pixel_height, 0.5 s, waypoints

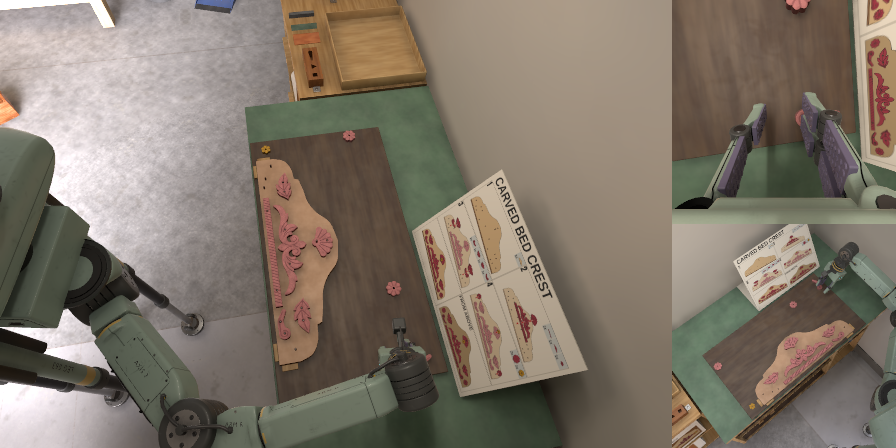R 156 916 149, 7 94 34, 99 -9 5, 39. Base. Camera 1004, 3 90 44, 100 -3 0

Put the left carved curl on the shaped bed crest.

R405354081476419495500 B500500500
